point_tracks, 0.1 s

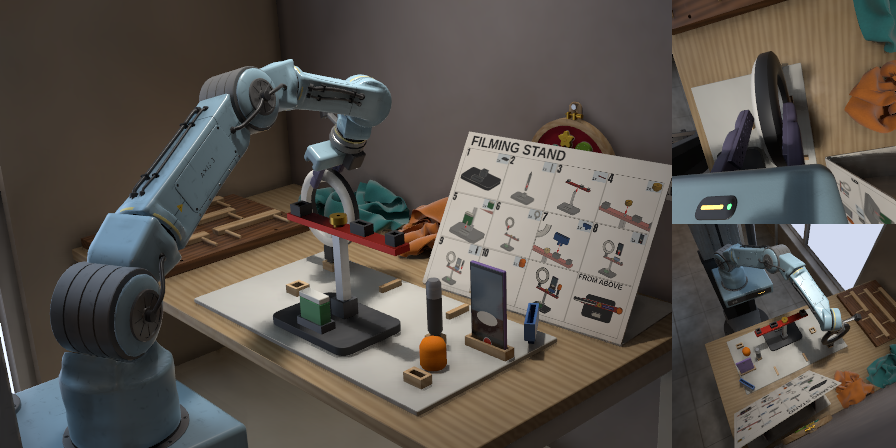R -7 -92 1880, -30 67 68, 77 -26 59, 36. Base. Camera 738, -7 -94 -33
0: (350.5, 129.5, 1.798)
1: (320.0, 178.5, 1.864)
2: (342.3, 171.9, 1.896)
base: (0.000, 0.000, 0.000)

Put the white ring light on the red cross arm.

0: (348.9, 132.2, 1.800)
1: (318.7, 181.2, 1.865)
2: (340.9, 174.5, 1.898)
